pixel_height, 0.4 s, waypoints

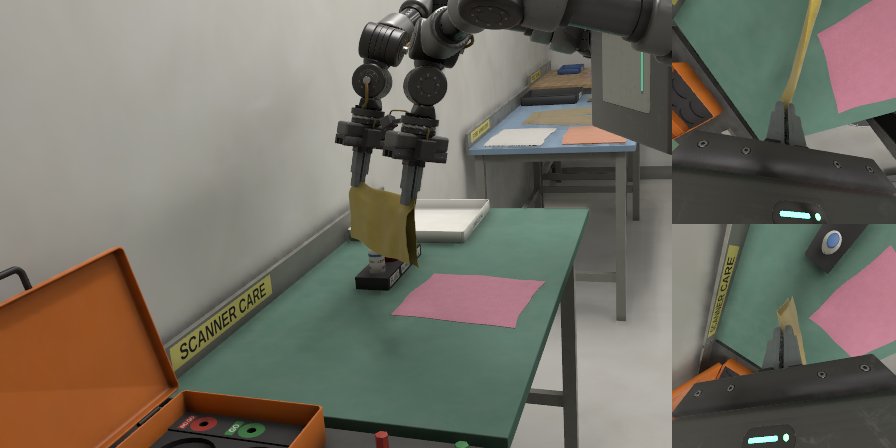R 10 352 1597, -24 97 -10, 88 26 40, 2. L 99 351 1402, -23 97 -10, 88 25 40, 2. Base. Camera 625, -3 27 96, 99 10 0

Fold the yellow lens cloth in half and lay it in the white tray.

R357180274500500500498 L408198274500500501498 B440506385
